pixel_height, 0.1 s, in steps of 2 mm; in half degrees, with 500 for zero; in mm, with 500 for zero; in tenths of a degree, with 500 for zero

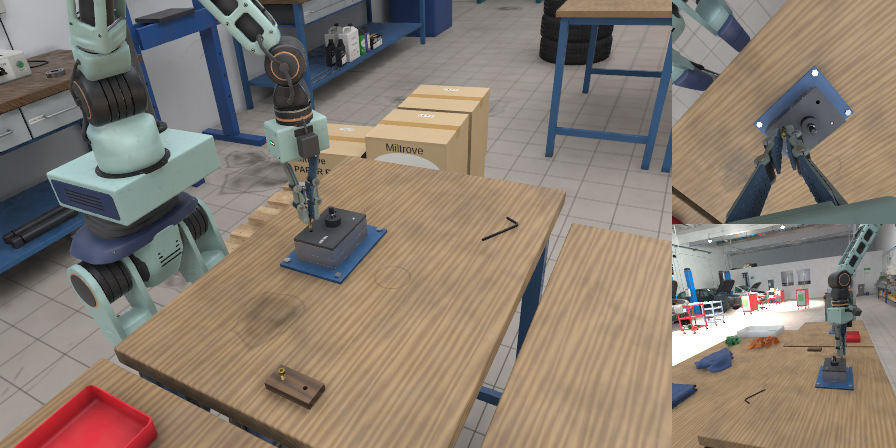R -106 492 847, -1 100 0, 86 1 51, 8. Base. Camera 1477, -6 53 85, 99 11 0

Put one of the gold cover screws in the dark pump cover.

R307210492500500500492 B500500500
